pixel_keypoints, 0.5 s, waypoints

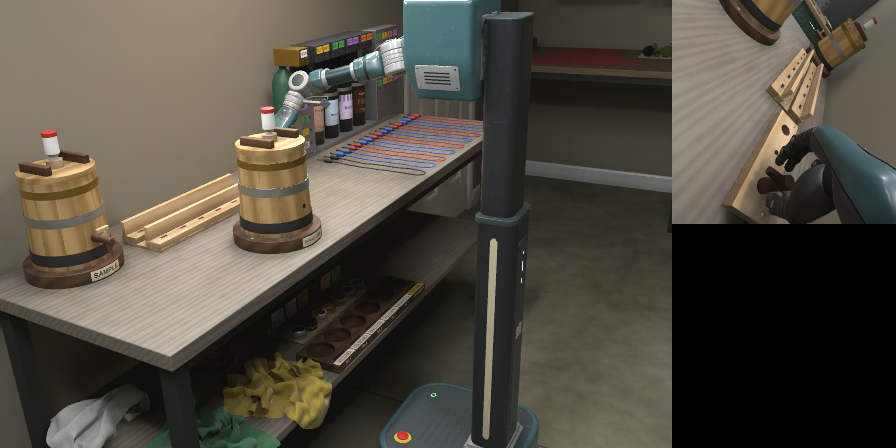R -172 -221 2185, -14 87 46, -52 34 -79, 34, tips 15 22 125, 24 71 126, 6 71 126, -10 40 66, -22 39 60. Base. Camera 676, -4 -93 -37

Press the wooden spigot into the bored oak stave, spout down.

R449351504448402500442406508t500510500i500488500m500488500r500501500l501500500 B500501500
